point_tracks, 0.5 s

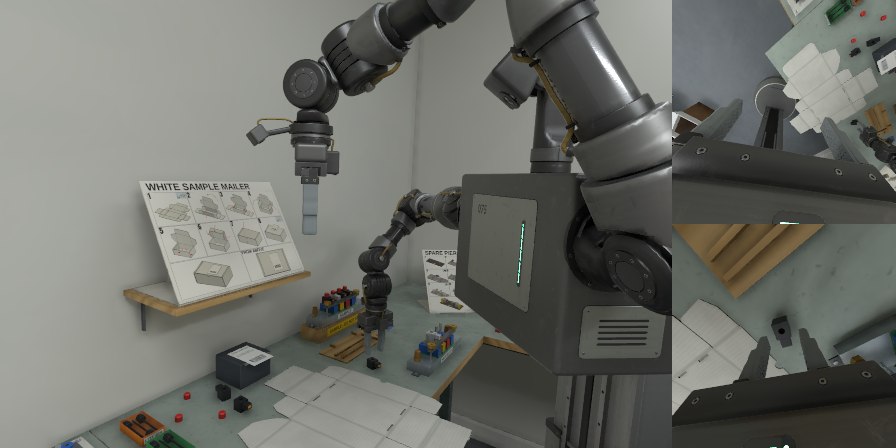R 122 398 1251, -3 99 12, 84 -4 55, 41. L -44 -4 634, -3 99 12, -8 -12 99, 110. Camera 605, 3 -99 -12
0: (374.6, 311.4, 1.236)
1: (365.5, 349.9, 1.234)
2: (380.6, 345.7, 1.267)
10: (309.7, 145.2, 0.620)
11: (307.6, 216.4, 0.699)
12: (308.7, 225.8, 0.570)

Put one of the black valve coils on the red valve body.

0: (373.3, 314.2, 1.234)
1: (364.4, 352.9, 1.231)
2: (378.6, 348.1, 1.268)
10: (310.1, 145.2, 0.620)
11: (307.9, 216.4, 0.698)
12: (309.2, 225.9, 0.570)
